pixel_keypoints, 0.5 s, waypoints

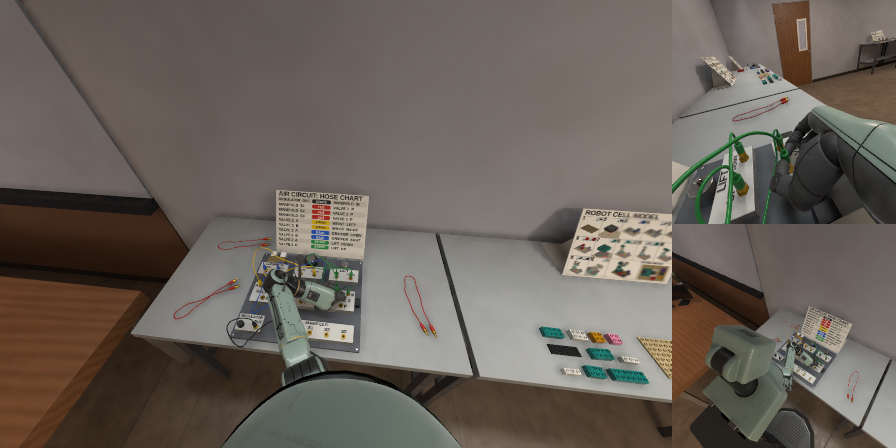R 6 265 932, 48 15 87, 76 41 -49, 1, tips 25 41 128, 24 69 131, 8 54 75, -14 52 67. Base. Head 3 44. Camera 889, 0 -72 -70

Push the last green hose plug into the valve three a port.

R485604507499598503501600509t501518491i504482490m500500501r500499501 B500500500
